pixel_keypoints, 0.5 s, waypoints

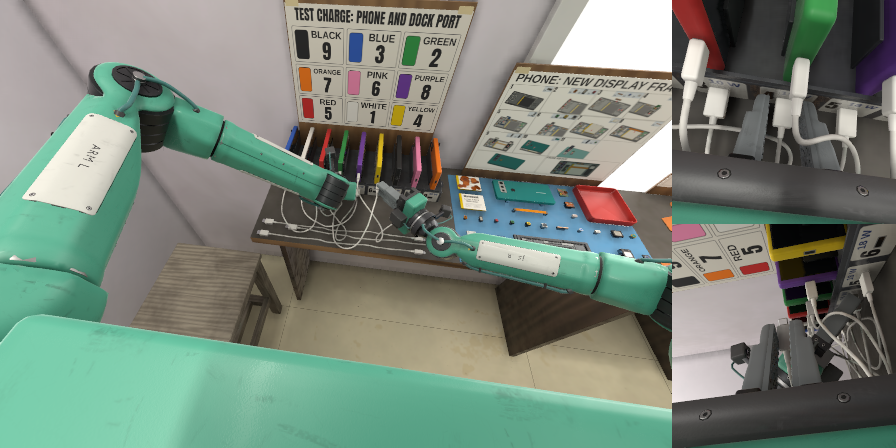R 121 -91 705, -59 -65 48, 0 59 81, 11. L 8 -106 818, 11 -14 99, 99 12 -9, 25. Base. Camera 631, 0 -59 -81

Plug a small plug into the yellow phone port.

R577481562547436563545445550 L493444398506446414491444414 B500500500
